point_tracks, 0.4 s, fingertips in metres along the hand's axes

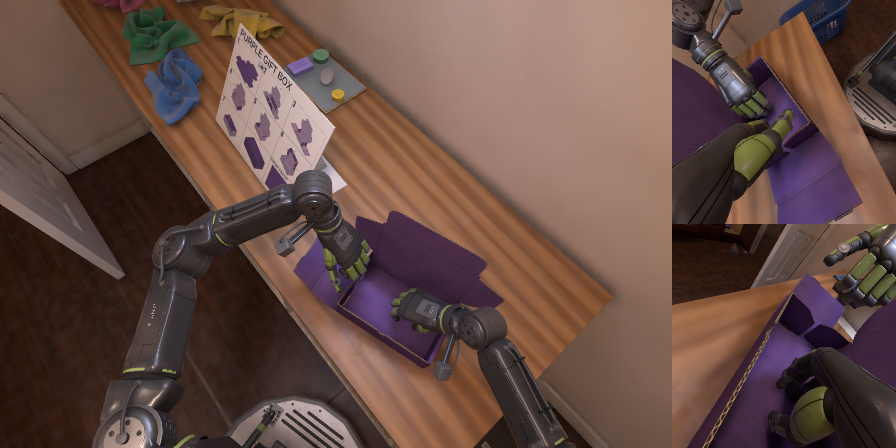R 166 225 882, -1 43 90, -81 -53 25, 27, tips 15 29 124, 22 72 126, 4 70 126, -13 68 121, -27 70 109. L -12 78 842, -24 28 93, -79 -62 -2, 0, tips 65 -96 79, 23 -81 105, 5 -84 111, -13 -78 106, -32 -68 91. Base. Camera 1666, 0 -45 -89
0: (417.8, 309.2, 0.773)
1: (416.3, 327.2, 0.876)
2: (398.6, 315.1, 0.887)
3 thumb: (0.015, 0.029, 0.124)
4 index: (0.022, 0.072, 0.126)
5 middle: (0.004, 0.070, 0.126)
6 ring: (-0.013, 0.068, 0.121)
7 little: (-0.027, 0.070, 0.109)
10: (343.7, 246.3, 0.730)
11: (325.9, 255.8, 0.841)
12: (333.1, 261.4, 0.842)
13 thumb: (0.065, -0.096, 0.079)
14 index: (0.023, -0.081, 0.105)
15 middle: (0.005, -0.084, 0.111)
16 ring: (-0.013, -0.078, 0.106)
17 little: (-0.032, -0.068, 0.091)
base: (0.000, 0.000, 0.000)

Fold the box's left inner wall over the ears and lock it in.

0: (418.2, 308.9, 0.775)
1: (419.7, 329.0, 0.876)
2: (396.0, 312.8, 0.892)
3 thumb: (0.014, 0.014, 0.125)
4 index: (0.021, 0.069, 0.126)
5 middle: (0.004, 0.068, 0.126)
7 little: (-0.028, 0.070, 0.109)
10: (344.4, 245.7, 0.732)
11: (326.4, 255.3, 0.843)
12: (333.6, 260.9, 0.844)
13 thumb: (0.064, -0.096, 0.079)
15 middle: (0.004, -0.085, 0.111)
16 ring: (-0.014, -0.079, 0.107)
